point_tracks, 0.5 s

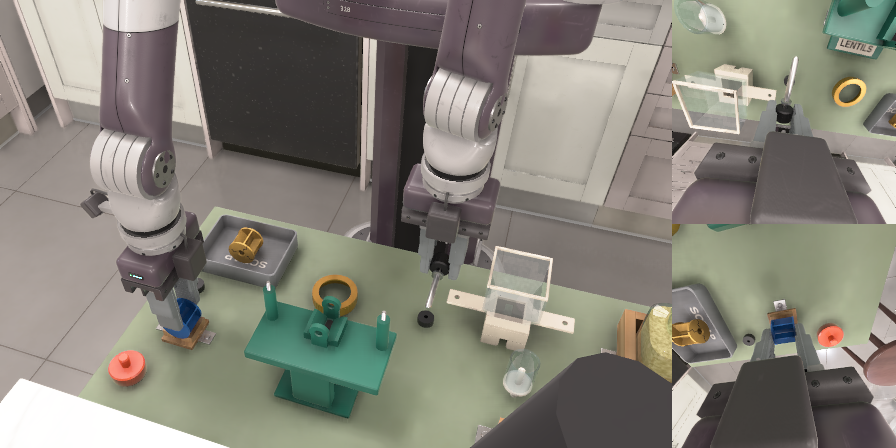R -192 101 762, 2 72 69, -32 66 -68, 32. L 125 45 744, 2 72 69, -94 -22 25, 23. Base. Camera 647, -1 -73 -69
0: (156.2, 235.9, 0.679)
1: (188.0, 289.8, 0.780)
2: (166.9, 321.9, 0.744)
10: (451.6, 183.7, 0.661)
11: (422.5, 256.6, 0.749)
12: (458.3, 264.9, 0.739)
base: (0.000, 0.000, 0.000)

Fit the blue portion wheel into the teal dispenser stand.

0: (143.0, 186.4, 0.630)
1: (176.9, 253.1, 0.728)
2: (157.5, 280.4, 0.698)
10: (451.6, 183.6, 0.661)
11: (432.0, 258.6, 0.746)
12: (448.6, 262.5, 0.741)
